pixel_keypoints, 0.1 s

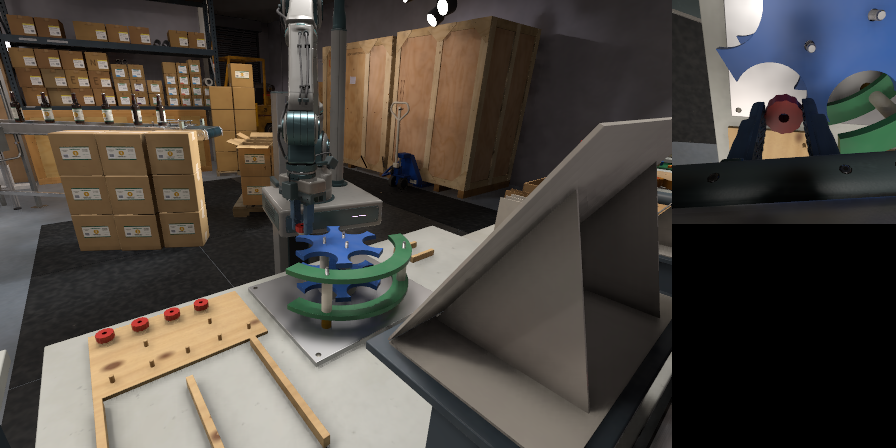R -80 7 794, -2 94 35, 72 26 -64, 31. Base. Camera 470, 2 -93 -36

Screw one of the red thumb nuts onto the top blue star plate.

R483424511479497497486499525 B500500500
